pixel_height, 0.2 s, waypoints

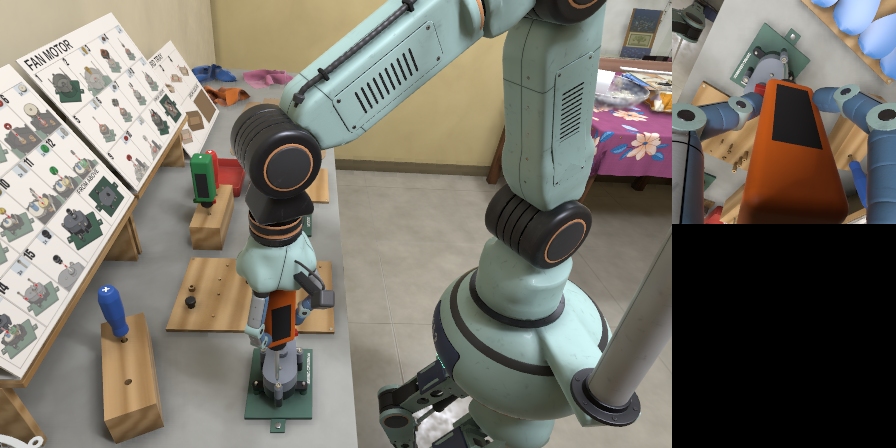R -46 444 373, 0 100 0, -99 0 -17, 41, tips 0 -25 145, 29 17 146, -22 14 146. Base. Camera 671, 5 60 80, 100 -8 0

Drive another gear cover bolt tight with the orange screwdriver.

R277320220500500500485t501521490i462480477m535490479
